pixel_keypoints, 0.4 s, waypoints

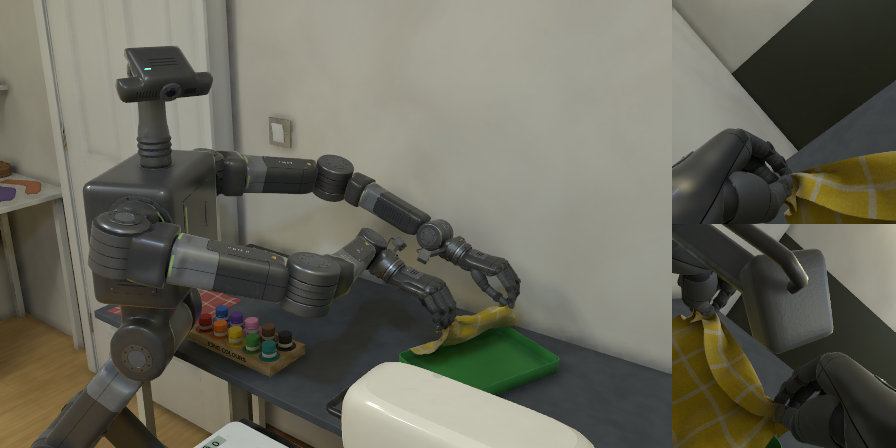R 222 209 1408, 34 93 10, 76 -21 -61, 0, tips 16 54 122, 21 67 125, 4 63 124, -13 61 121, -28 63 109. L 373 179 1484, 40 92 2, -69 28 67, 0, tips 20 -59 118, 20 -70 125, 4 -51 122, -13 -59 121, -27 -61 109. Base. Camera 831, 0 -94 -35

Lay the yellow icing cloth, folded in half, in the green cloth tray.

R590588493t503525485i500483495m501493497r500500500l500501500 L648564495666639494674636494t499484490i500516496m500504498r500500500l500500500 B500500500
